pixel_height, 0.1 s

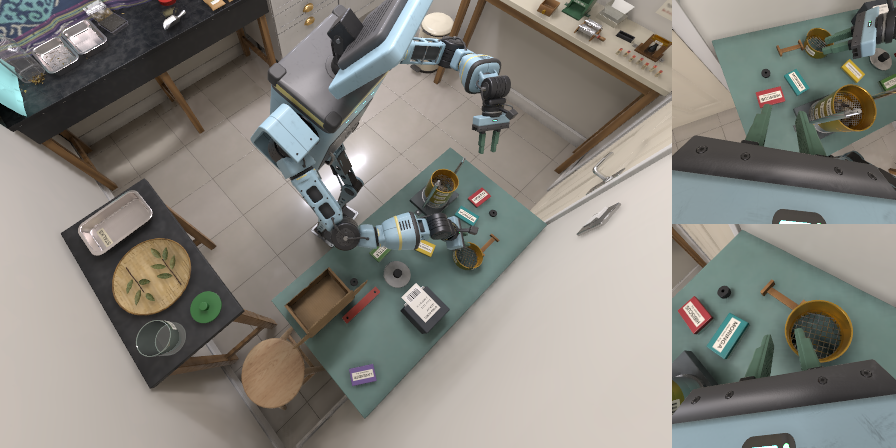R 464 1090 367, 69 72 2, 3 0 -100, 31. L 536 943 664, 10 77 -63, -99 0 -15, 35. Base. Camera 1168, -2 93 37, 100 2 0

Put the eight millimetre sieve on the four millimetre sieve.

R464239068 L486148224
